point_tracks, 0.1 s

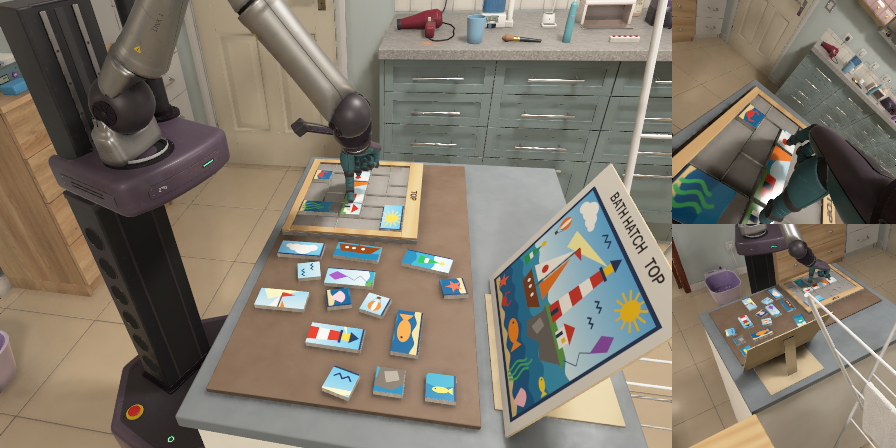R 41 -89 1032, 6 81 58, 19 -58 79, 67, tips 15 -9 124, 14 102 125, 7 44 66, -10 41 58, -22 41 52. Camera 579, -5 -81 -58
0: (351.8, 132.1, 0.962)
1: (350.5, 193.0, 0.998)
2: (356.7, 172.6, 1.067)
3: (0.015, -0.009, 0.124)
4: (0.014, 0.102, 0.125)
5: (0.007, 0.044, 0.066)
6: (-0.010, 0.041, 0.058)
7: (-0.022, 0.041, 0.052)

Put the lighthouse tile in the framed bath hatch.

0: (351.4, 129.3, 0.958)
1: (350.1, 190.4, 0.994)
2: (356.2, 170.3, 1.063)
3: (0.015, -0.010, 0.124)
4: (0.015, 0.102, 0.125)
5: (0.007, 0.044, 0.072)
6: (-0.010, 0.041, 0.062)
7: (-0.021, 0.039, 0.057)
